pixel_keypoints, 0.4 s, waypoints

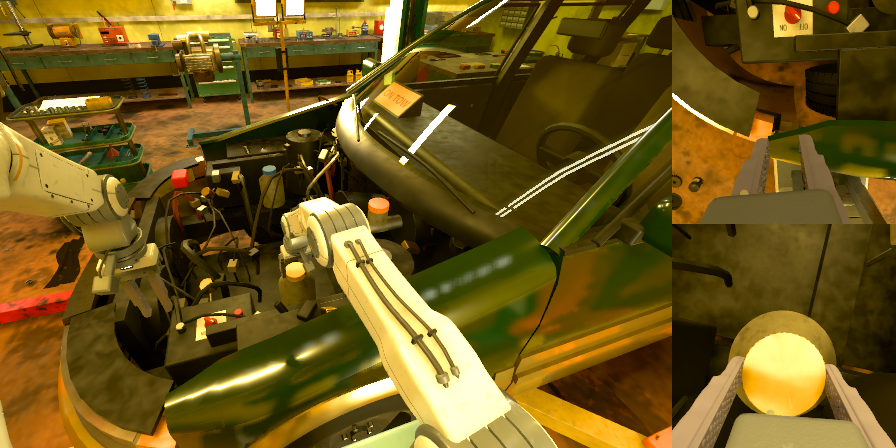R -129 148 960, -11 61 78, 91 -26 33, 67. L -343 159 577, 0 79 61, 94 -21 27, 25. Camera 1516, 0 -79 -61

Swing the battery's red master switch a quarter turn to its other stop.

R451538498448565523471571478 L330554712358606688337614689
